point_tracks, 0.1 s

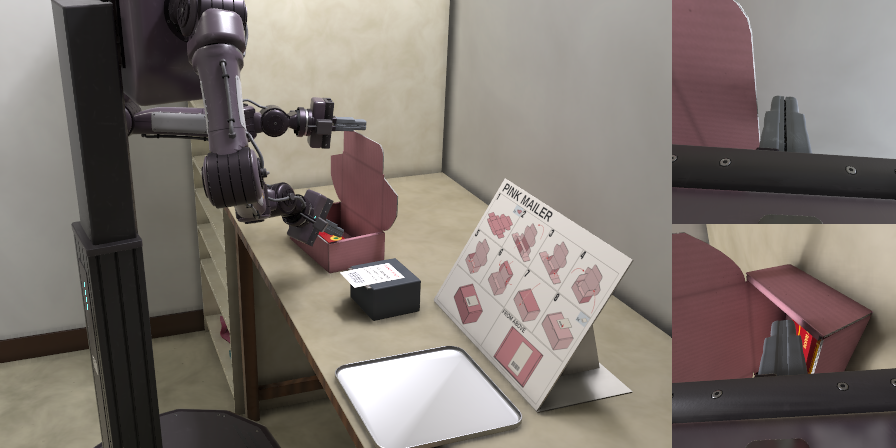R 2 17 1847, 61 32 72, -43 90 -4, 0. L 58 -235 1920, 98 2 22, 10 -92 -37, 0. Base. Camera 827, 0 -92 -38
0: (302.0, 213.1, 1.760)
1: (337.6, 226.5, 1.847)
2: (333.8, 234.4, 1.846)
10: (309.7, 121.5, 1.894)
11: (360.0, 119.7, 1.916)
12: (359.1, 127.9, 1.924)
base: (0.000, 0.000, 0.000)

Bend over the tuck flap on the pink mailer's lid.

0: (301.8, 213.0, 1.760)
1: (337.5, 226.2, 1.847)
2: (333.6, 234.6, 1.846)
10: (309.2, 121.4, 1.895)
11: (359.6, 118.7, 1.916)
12: (358.5, 128.9, 1.926)
